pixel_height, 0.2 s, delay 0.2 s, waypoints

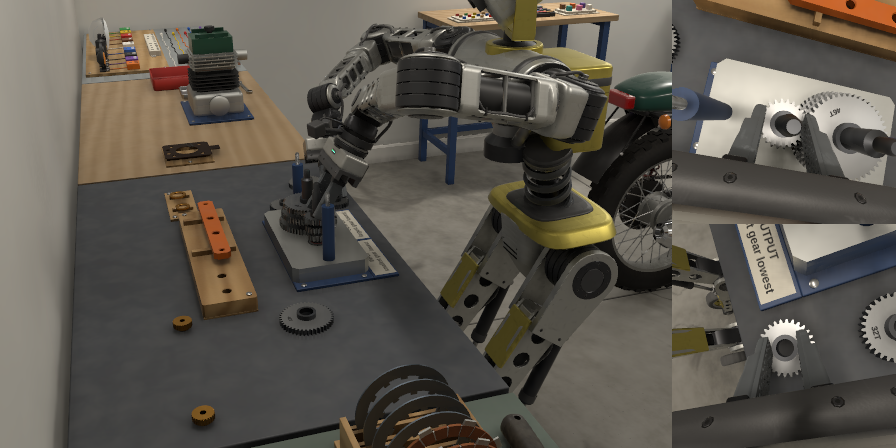R -10 621 1499, 10 86 -49, -98 0 -19, 25. L -42 546 1248, -48 86 -15, -29 0 96, 36. Base. Camera 648, -1 42 91, 100 1 0

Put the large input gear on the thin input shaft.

R334186044500501500476 L312200117500500499499 B499500500
